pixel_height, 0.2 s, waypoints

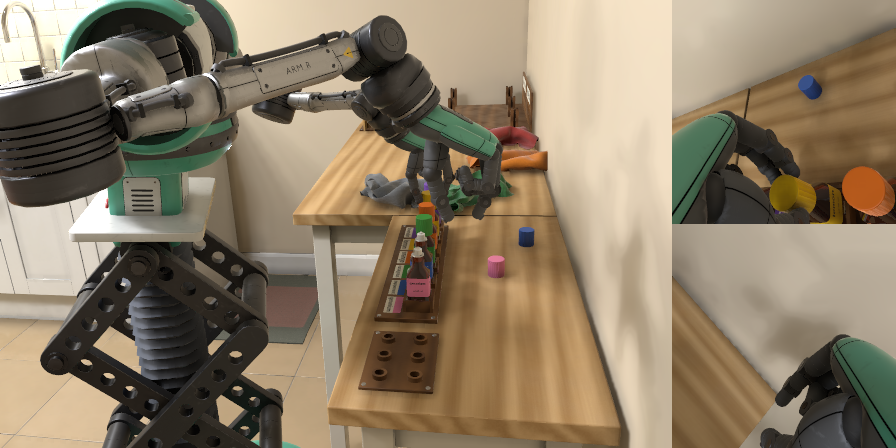R 133 271 737, 0 100 1, 100 0 10, 11, tips 15 29 124, 15 65 126, 6 44 74, -10 40 66, -21 39 60. L 154 412 1213, -1 100 0, -97 -1 -24, 24, tips 16 -26 124, 24 -64 125, 6 -65 125, -10 -40 64, -21 -39 57. Camera 524, -2 35 93, 100 7 0

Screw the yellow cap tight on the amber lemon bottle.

R462209253500499500499t500500500i499500499m500500500r500500500l500500499 L429195111499573500497t500498499i500502500m500501500r500500500l500500501
